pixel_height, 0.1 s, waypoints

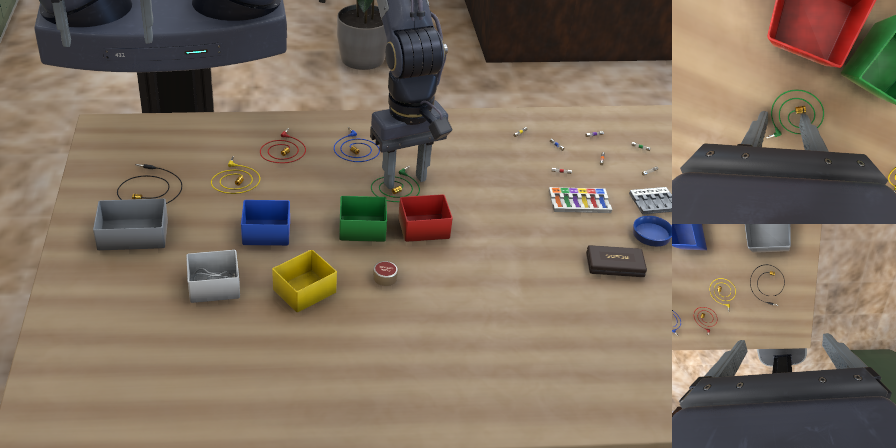R -331 711 1299, 0 100 0, -99 0 -12, 110. L 128 926 1246, 0 100 0, -93 0 -36, 46. Camera 942, 1 64 77, 100 -2 0

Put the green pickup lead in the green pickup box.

R106034231500500500500 L405178010500501500500
